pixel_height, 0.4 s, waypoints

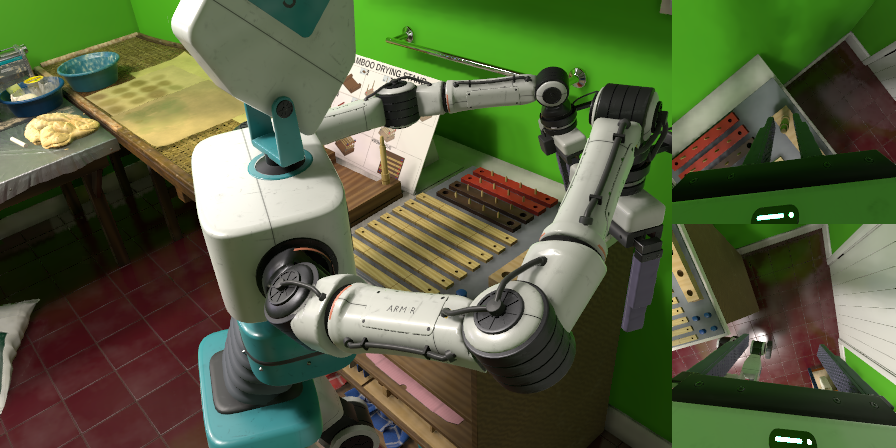R 284 604 670, 0 100 0, 24 0 -97, 128. L 416 780 1180, 26 97 3, 14 0 -99, 34. Base. Camera 923, -7 56 83, 99 13 0

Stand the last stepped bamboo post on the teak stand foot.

R600287319 L573200117500500500500
